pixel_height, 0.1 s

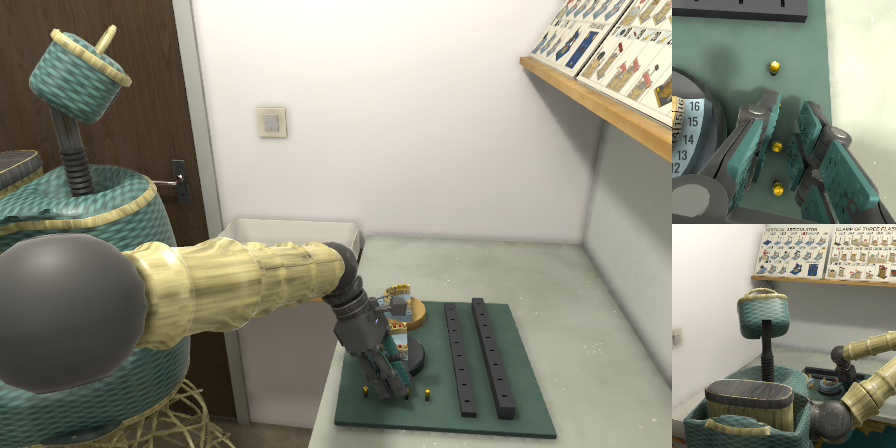R 78 593 662, 43 88 -18, -39 0 -92, 19. Base. Camera 646, -1 40 91, 100 4 0

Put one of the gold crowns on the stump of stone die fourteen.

R392381052500500500500 B500500500
